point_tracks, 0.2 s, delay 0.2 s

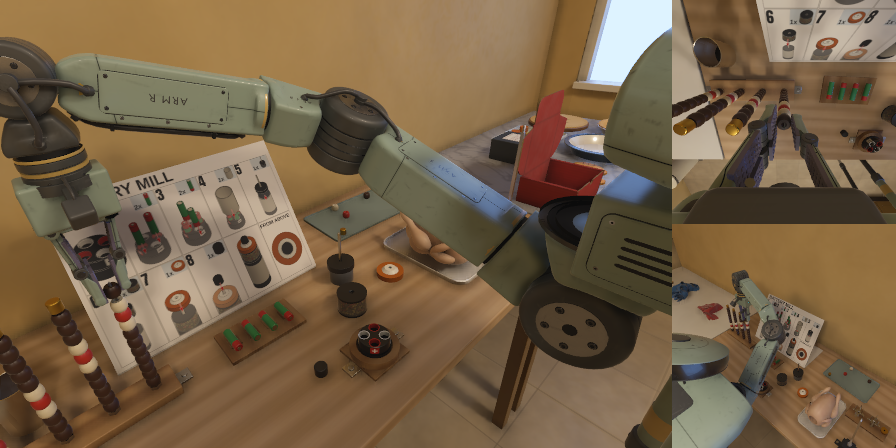R -292 72 480, 5 86 50, 75 -37 55, 18. Base. Camera 510, -5 -86 -50
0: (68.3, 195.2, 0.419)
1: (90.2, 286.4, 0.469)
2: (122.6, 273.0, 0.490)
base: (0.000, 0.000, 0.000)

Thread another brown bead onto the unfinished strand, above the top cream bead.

0: (70.2, 199.2, 0.422)
1: (87.2, 291.4, 0.469)
2: (127.9, 274.3, 0.495)
